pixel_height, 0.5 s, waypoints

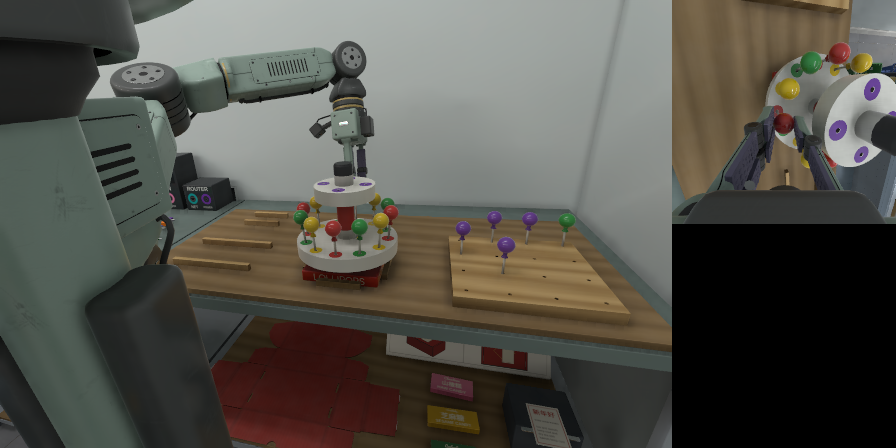R 26 189 662, 2 95 -32, -31 -30 -90, 24. Base. Camera 335, -2 38 93, 100 6 0

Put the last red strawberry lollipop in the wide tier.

R354191137502500499496
